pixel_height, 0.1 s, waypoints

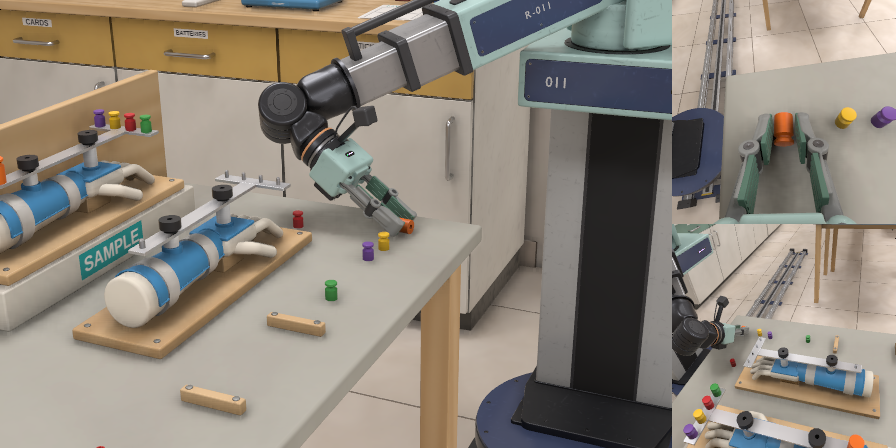R 73 511 1306, 70 56 -45, -55 0 -84, 23. Camera 516, -1 37 93, 100 2 0

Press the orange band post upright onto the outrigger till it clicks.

R397217005500499501477
